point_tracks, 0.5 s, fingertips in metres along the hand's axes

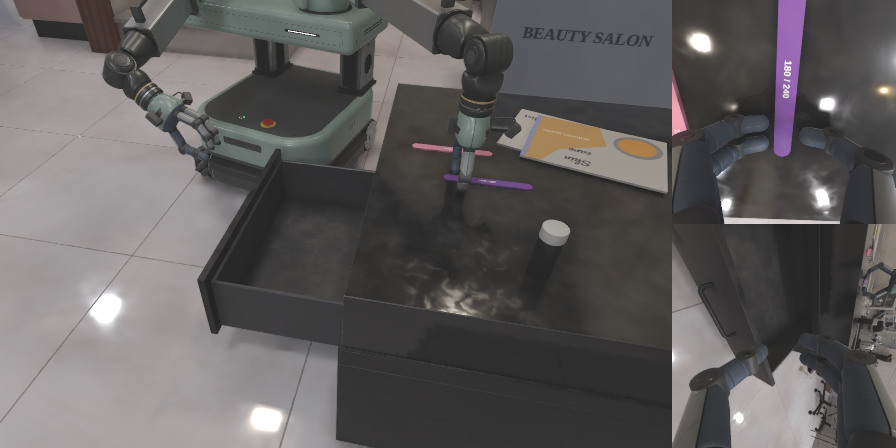R -287 -167 1027, 73 67 13, 55 -46 -70, 35, tips 0 -27 146, 12 25 146, -12 25 146. L 241 -85 899, -1 77 64, -20 63 -75, 30, tips 0 24 129, 12 -23 130, -12 -23 130. Camera 944, 1 -77 -64
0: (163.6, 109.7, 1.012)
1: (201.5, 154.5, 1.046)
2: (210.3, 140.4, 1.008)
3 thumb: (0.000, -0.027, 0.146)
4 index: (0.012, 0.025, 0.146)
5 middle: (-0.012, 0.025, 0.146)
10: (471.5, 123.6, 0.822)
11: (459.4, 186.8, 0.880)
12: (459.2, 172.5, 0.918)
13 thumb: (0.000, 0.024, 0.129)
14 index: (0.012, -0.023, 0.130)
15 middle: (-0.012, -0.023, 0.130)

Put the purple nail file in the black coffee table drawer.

0: (163.6, 109.7, 1.012)
1: (201.5, 154.6, 1.047)
2: (210.3, 140.3, 1.008)
4 index: (0.012, 0.025, 0.147)
5 middle: (-0.012, 0.025, 0.147)
10: (471.5, 124.2, 0.823)
11: (459.3, 185.2, 0.886)
12: (459.1, 175.0, 0.913)
13 thumb: (0.000, 0.017, 0.129)
14 index: (0.012, -0.014, 0.130)
15 middle: (-0.012, -0.015, 0.130)
